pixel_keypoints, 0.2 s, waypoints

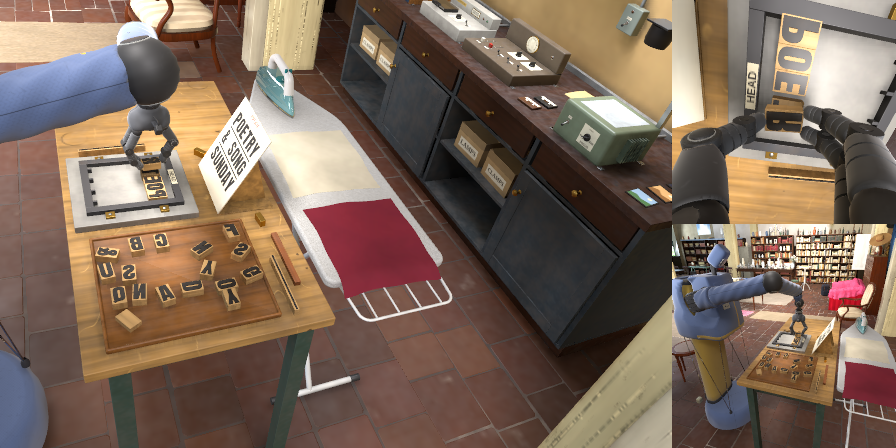R -534 -189 1577, -19 74 64, -85 20 -48, 46, tips 0 -35 176, 15 34 178, -15 33 178. Base. Camera 1917, 18 -74 -64

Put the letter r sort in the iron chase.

R311342510321395507303396513t500509498i500492498m500493499 B500500500
